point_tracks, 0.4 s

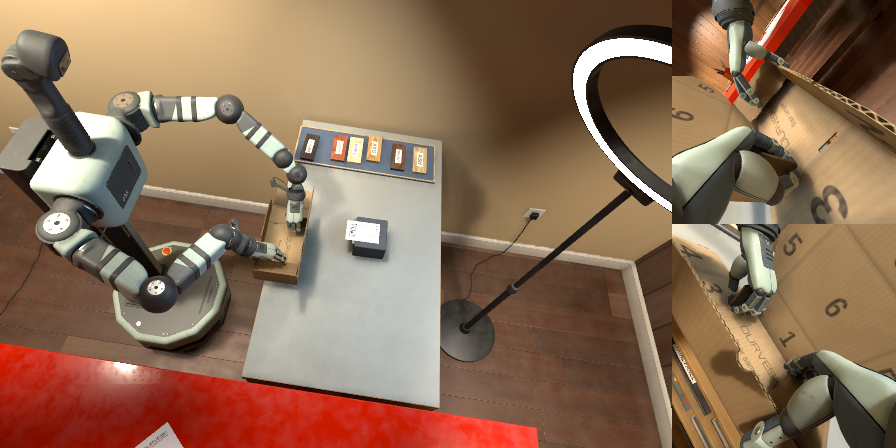R -226 115 1389, -4 50 86, 100 -5 8, 81, tips 16 -11 103, 18 89 104, 4 90 106, -10 93 101. L -157 6 1498, -6 53 85, 2 -85 53, 1, tips 13 -31 101, 18 -44 102, 4 -46 103, -10 -48 101. Base. Camera 2179, 7 -50 -86
0: (263.5, 240.6, 1.286)
1: (252.0, 258.1, 1.386)
2: (282.4, 256.5, 1.393)
3: (0.016, -0.011, 0.103)
4: (0.018, 0.089, 0.104)
5: (0.004, 0.090, 0.106)
6: (-0.010, 0.093, 0.101)
10: (290.3, 206.0, 1.396)
11: (291.5, 222.1, 1.504)
12: (291.1, 227.2, 1.493)
13: (0.013, -0.031, 0.101)
14: (0.018, -0.044, 0.102)
15: (0.004, -0.046, 0.103)
16: (-0.010, -0.048, 0.101)
base: (0.000, 0.000, 0.000)

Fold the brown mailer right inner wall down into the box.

0: (264.6, 246.0, 1.289)
1: (251.8, 263.7, 1.385)
2: (282.1, 260.7, 1.399)
3: (0.013, -0.006, 0.104)
4: (0.018, 0.090, 0.104)
6: (-0.011, 0.088, 0.102)
10: (290.0, 208.0, 1.410)
11: (291.4, 218.5, 1.529)
12: (289.9, 234.1, 1.495)
13: (0.012, -0.008, 0.105)
14: (0.018, -0.070, 0.105)
15: (0.002, -0.067, 0.106)
16: (-0.010, -0.057, 0.102)
